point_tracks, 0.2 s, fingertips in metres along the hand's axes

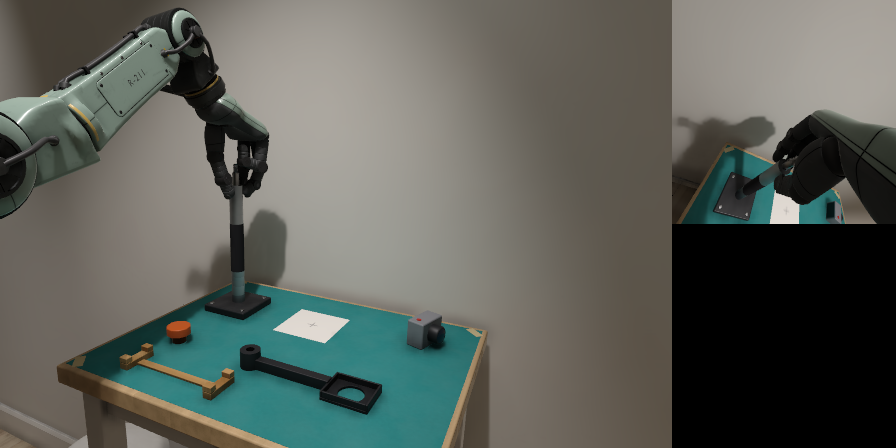R -181 -66 800, -2 97 22, 60 -16 78, 16, tips 14 39 148, 33 74 150, 8 75 150, -14 48 72. Camera 347, 3 -98 -22
0: (232.2, 117.5, 0.773)
1: (226.0, 187.4, 0.786)
2: (241.9, 185.4, 0.814)
3 thumb: (0.014, 0.039, 0.148)
4 index: (0.033, 0.074, 0.150)
5 middle: (0.008, 0.075, 0.150)
6 ring: (-0.014, 0.048, 0.072)

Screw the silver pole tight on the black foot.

0: (232.0, 107.5, 0.770)
1: (225.6, 177.8, 0.782)
2: (242.0, 176.1, 0.811)
3 thumb: (0.014, 0.038, 0.148)
4 index: (0.033, 0.075, 0.150)
5 middle: (0.008, 0.076, 0.150)
